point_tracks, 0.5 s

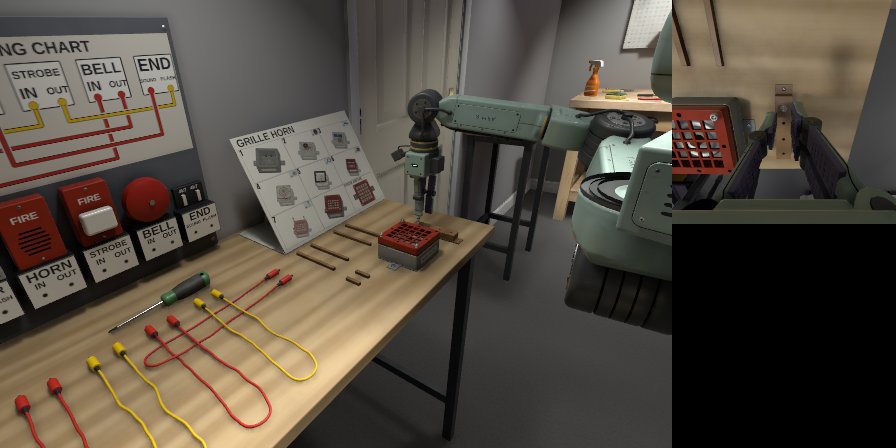R 216 -42 933, 6 90 44, 66 -37 66, 17. Base. Camera 449, -6 -90 -44
0: (422.5, 160.0, 0.881)
1: (416.9, 208.7, 0.921)
2: (424.3, 203.8, 0.946)
base: (0.000, 0.000, 0.000)

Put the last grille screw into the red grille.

0: (422.1, 167.7, 0.889)
1: (416.5, 215.7, 0.930)
2: (423.9, 210.6, 0.954)
